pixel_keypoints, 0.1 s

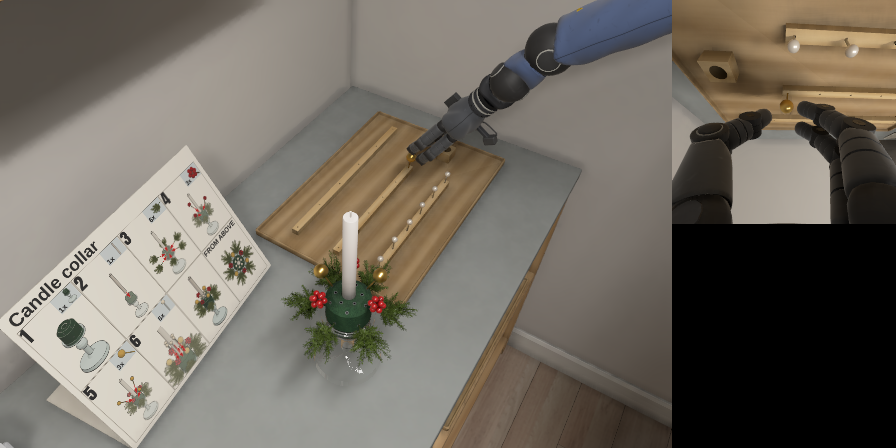R 201 -177 1268, -49 35 80, -56 58 -60, 32, tips 0 -28 177, 15 26 178, -15 26 178. Base. Camera 898, 0 -68 -73

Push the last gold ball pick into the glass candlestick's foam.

R621345503591377501582392504t500500500i500500500m500501500 B500500500
